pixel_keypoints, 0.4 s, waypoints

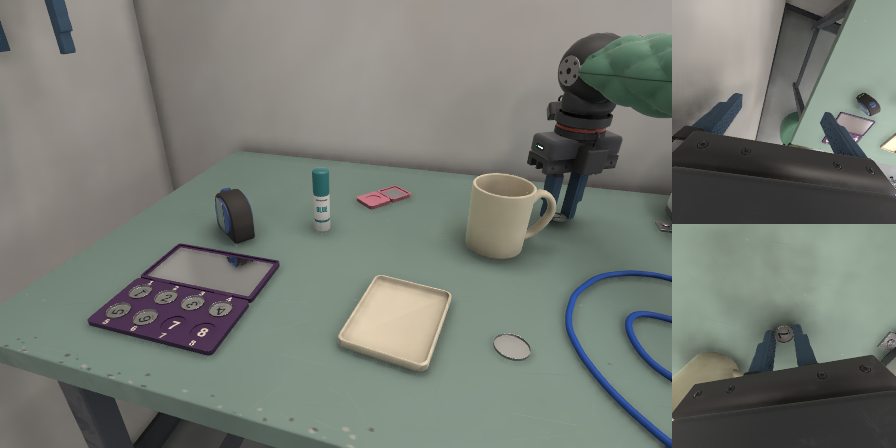R 343 -21 667, 1 87 49, 98 -10 16, 25. L -447 -265 635, 1 87 49, 97 11 -23, 110. Camera 1131, -1 -87 -49

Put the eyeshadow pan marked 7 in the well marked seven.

R727251374693390385719387386 L166112499234232500163229500
